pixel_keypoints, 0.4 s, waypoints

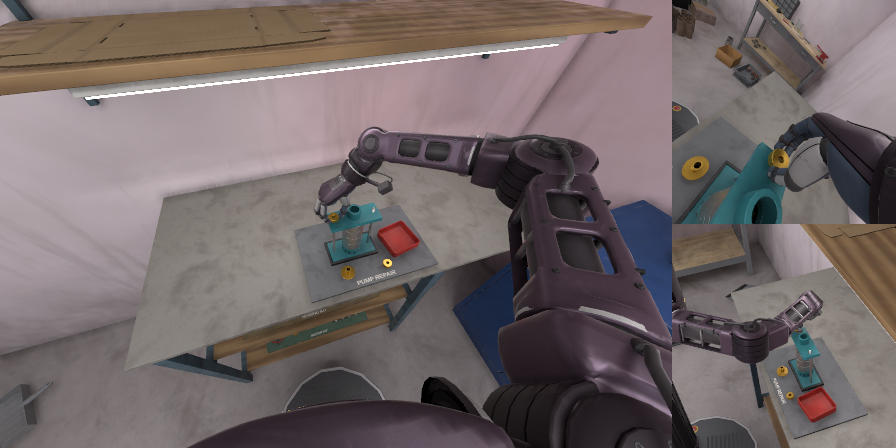R -5 -19 568, 1 62 79, -96 22 -17, 20, tips 14 23 104, 21 55 106, 5 56 104, -8 36 47, -18 35 43. Base. Head -7 52. Camera 1522, 0 -62 -78

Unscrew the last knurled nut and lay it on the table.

R496433502501485502492490501t498511497i499492498m500496499r500498502l501499501 B500500500 E502500
